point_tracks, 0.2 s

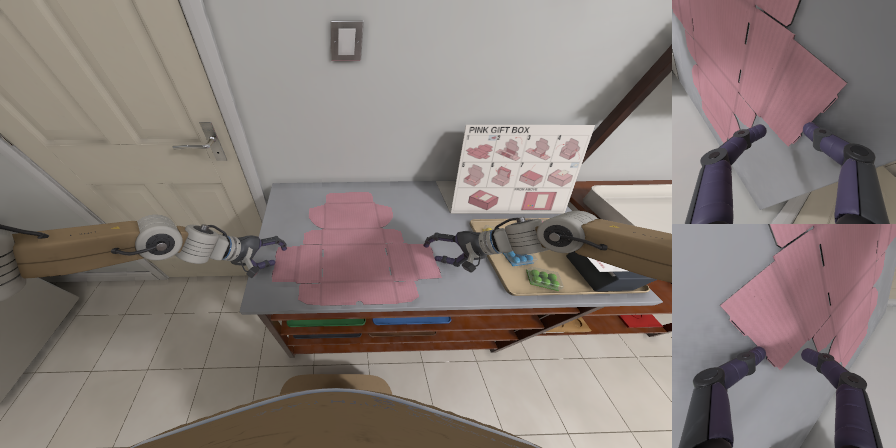R 299 84 686, -52 24 82, -65 -73 -20, 41, tips 0 -29 145, 0 28 147. L -178 94 677, 51 22 83, -62 76 18, 42, tips 0 30 146, 0 -28 146. Base. Head 0 49. Camera 604, 0 -66 -75
0: (472.7, 244.1, 0.588)
1: (438.2, 257.4, 0.692)
2: (426.9, 243.3, 0.680)
3: (0.000, -0.029, 0.145)
4: (0.000, 0.028, 0.147)
10: (242.2, 249.3, 0.577)
11: (270.2, 261.5, 0.683)
12: (282.0, 246.4, 0.671)
13: (0.000, 0.030, 0.146)
14: (0.000, -0.028, 0.146)
base: (0.000, 0.000, 0.000)
head: (0.002, 0.850)

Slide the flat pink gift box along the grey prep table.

0: (463.0, 252.3, 0.575)
1: (428.9, 264.9, 0.679)
2: (417.2, 250.1, 0.666)
3: (0.000, -0.031, 0.146)
10: (229.9, 256.7, 0.565)
11: (261.0, 267.8, 0.670)
12: (272.4, 252.8, 0.658)
13: (0.000, 0.029, 0.147)
